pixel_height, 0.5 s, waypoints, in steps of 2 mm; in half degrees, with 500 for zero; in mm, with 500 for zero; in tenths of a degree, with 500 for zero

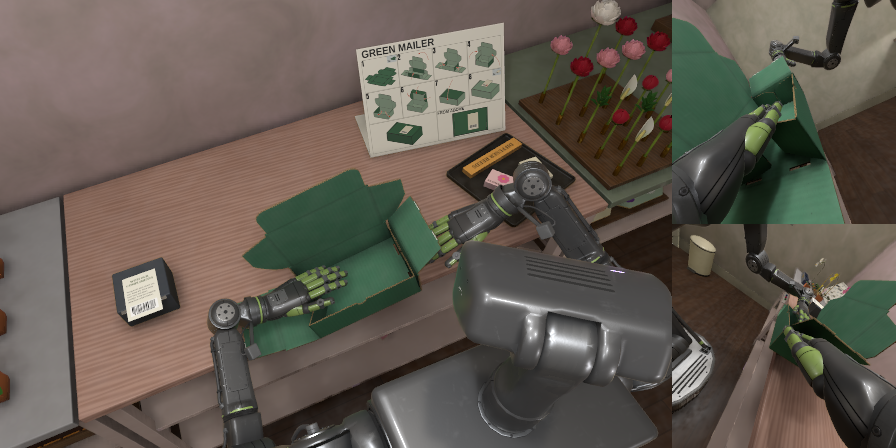R 219 870 557, -12 99 -4, -95 -13 -27, 27, tips 55 104 75, 26 140 101, 9 151 105, -18 145 98, -40 122 87. L -92 973 483, 59 80 13, -69 58 -42, 28, tips 52 -106 73, 27 -143 97, 5 -153 102, -17 -145 97, -40 -121 88. Base. Camera 1806, -5 80 60, 100 6 0

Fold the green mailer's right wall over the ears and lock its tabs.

R455255467500498499502t503498501i500502498m496502497r500500500l500501499 L321313410495501500501t497501503i500499500m499499500r500500500l500503502 B500500500
